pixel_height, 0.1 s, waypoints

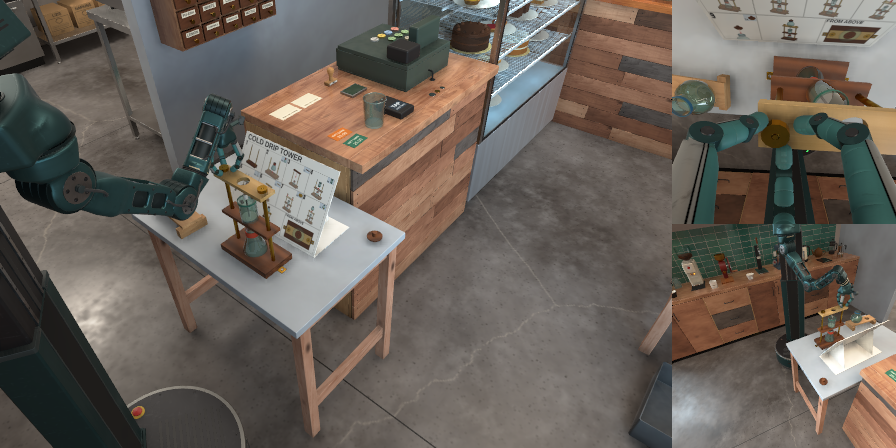R -357 863 1246, 0 100 0, 40 0 -91, 32, tips 0 -27 153, 18 10 151, -21 12 152. Base. Camera 1181, -2 66 75, 100 3 0

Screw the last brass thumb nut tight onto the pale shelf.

R223166317500476500498t500507498i503501501m501500500 B500500499
